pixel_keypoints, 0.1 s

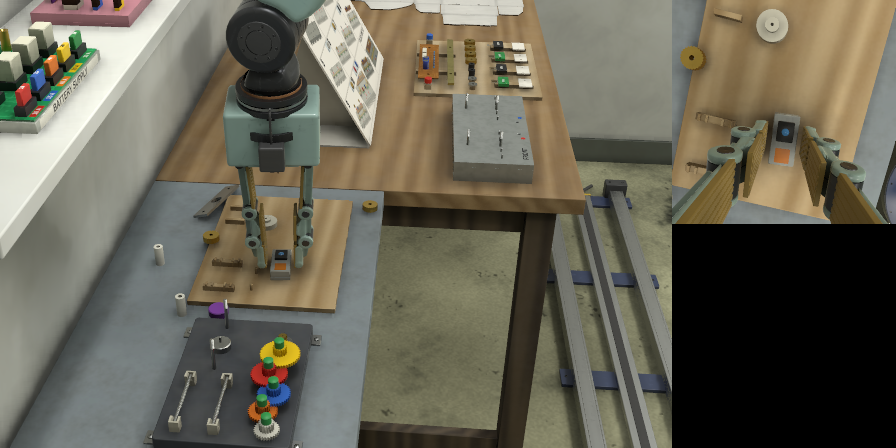R -79 34 1294, 1 79 61, 100 -1 0, 38. Base. Camera 759, 0 -85 -53

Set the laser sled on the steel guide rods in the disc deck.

R440430500436534500451534500 B500500500
